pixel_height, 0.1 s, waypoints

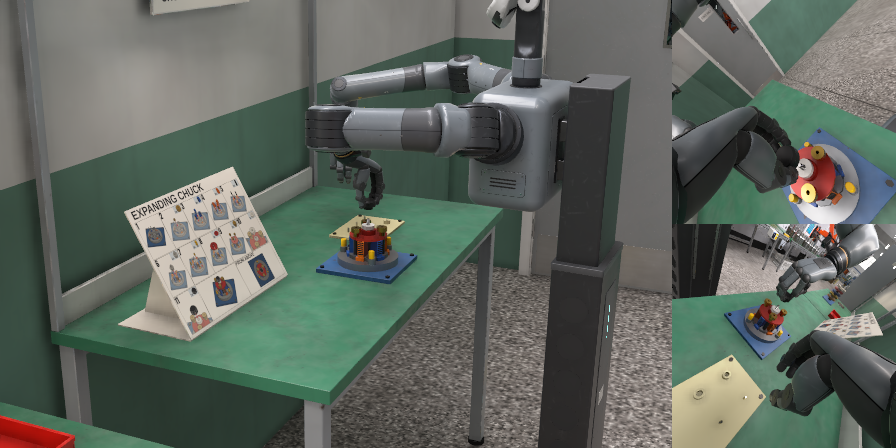R 28 641 2440, 0 100 0, -12 0 -99, 28, tips 17 25 123, 26 69 125, 6 70 124, -13 40 66. L 81 639 2186, 2 100 -1, -62 1 -78, 30, tips 17 -23 123, 26 -70 125, 6 -69 124, -13 -42 57. Base. Camera 813, 0 31 95, 100 0 0

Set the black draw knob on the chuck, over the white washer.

R345175172500500500501t500500500i501501500m500500500r500500500 L367204162501500500486t501482496i499510498m500508498r500501501 B500500500
